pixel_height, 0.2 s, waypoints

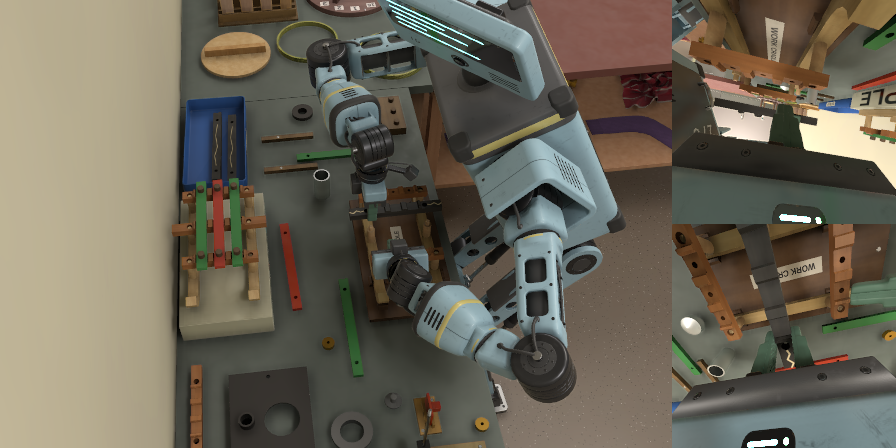R 58 1330 1131, 0 100 0, 12 0 -99, 21. L 102 1338 1038, -10 50 86, -99 0 -11, 0. Base. Camera 1459, -1 77 64, 100 2 0

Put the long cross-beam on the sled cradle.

R370210129500500500479 B501505500
